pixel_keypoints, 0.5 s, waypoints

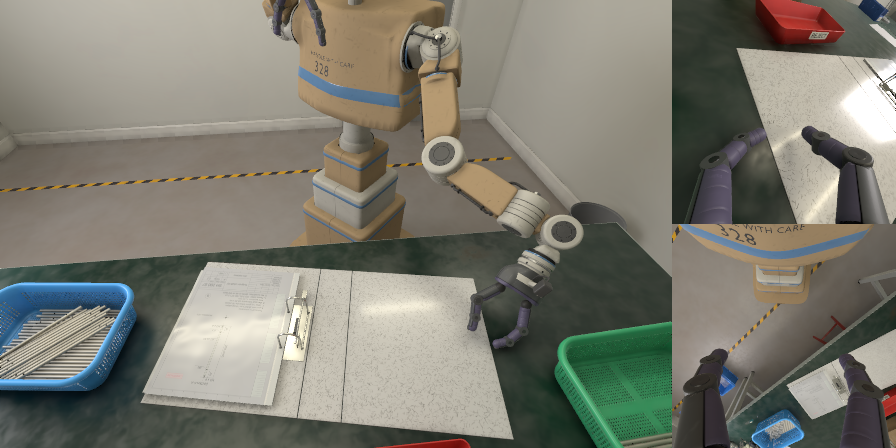R -87 -443 787, 2 72 69, 77 43 -47, 126, tips 0 -74 146, 0 74 147. L 296 214 663, -55 83 6, -83 -56 5, 41, tips 0 29 146, 0 -28 147. Camera 643, -2 -73 -69

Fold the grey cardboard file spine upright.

R457130500441208500485223500 L679585502631647502656671502i500501500
